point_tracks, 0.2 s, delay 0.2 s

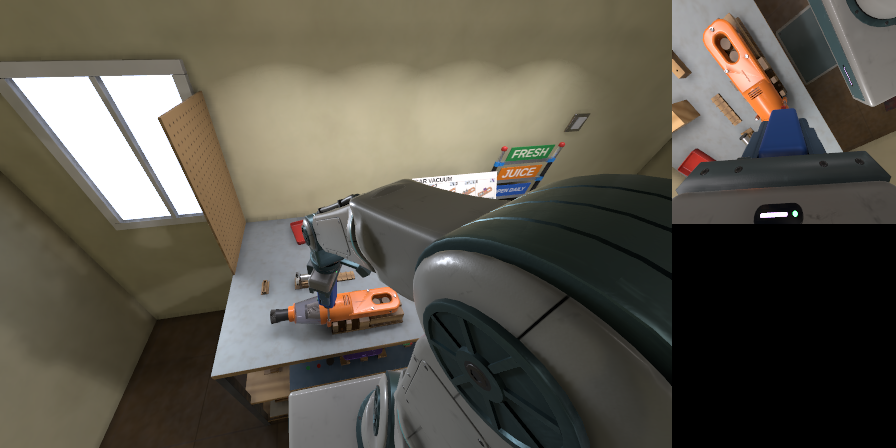R -17 175 577, 2 74 67, -32 64 -70, 42. Base. Head -10 40. Camera 1528, 0 -77 -64
0: (326.0, 262.1, 0.497)
1: (332.3, 281.2, 0.599)
2: (324.0, 301.7, 0.556)
base: (0.000, 0.000, 0.000)
head: (-0.171, 0.701)

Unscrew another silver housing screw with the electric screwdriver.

0: (325.7, 264.0, 0.495)
1: (332.3, 282.0, 0.597)
2: (325.5, 299.5, 0.563)
head: (-0.172, 0.701)
